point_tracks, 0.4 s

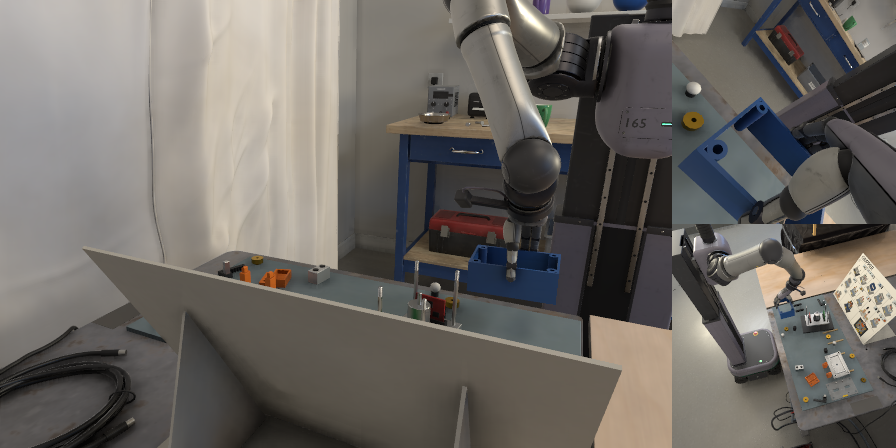R 284 64 767, 0 95 31, 43 -28 86, 81, tips 12 -8 104, 18 88 104, 3 86 105, -11 86 103. Base. Camera 1146, 0 -95 -31
0: (522.1, 189.7, 0.731)
1: (509.5, 274.7, 0.724)
2: (516.9, 252.6, 0.811)
3: (0.012, -0.008, 0.104)
4: (0.018, 0.088, 0.104)
5: (0.003, 0.086, 0.105)
6: (-0.011, 0.086, 0.103)
base: (0.000, 0.000, 0.000)

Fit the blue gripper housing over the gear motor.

0: (501.3, 143.8, 0.681)
1: (501.8, 234.1, 0.676)
2: (485.8, 215.8, 0.760)
3: (0.013, 0.019, 0.107)
4: (0.018, 0.071, 0.108)
5: (0.003, 0.083, 0.106)
6: (-0.010, 0.082, 0.103)
